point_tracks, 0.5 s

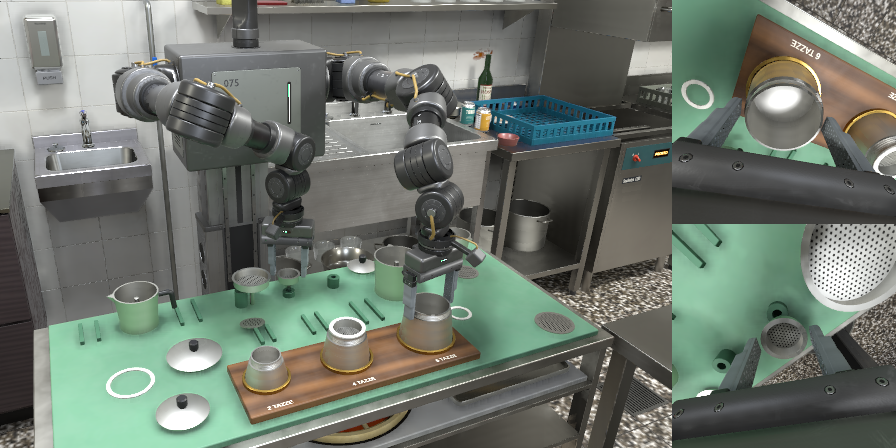R -107 104 1357, -3 91 41, -100 -6 6, 58. L 180 155 1163, -3 91 41, -81 23 -55, 95. Base. Camera 727, 3 -91 -41
0: (287.2, 220.5, 1.307)
1: (304.8, 270.1, 1.354)
2: (270.3, 268.0, 1.359)
10: (434.2, 247.5, 1.113)
11: (406.3, 312.0, 1.132)
12: (449.1, 294.3, 1.194)
base: (0.000, 0.000, 0.000)

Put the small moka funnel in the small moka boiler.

0: (287.1, 217.7, 1.305)
1: (302.1, 267.4, 1.352)
2: (272.9, 265.6, 1.356)
10: (434.7, 242.6, 1.112)
11: (406.6, 307.2, 1.131)
12: (449.8, 290.0, 1.193)
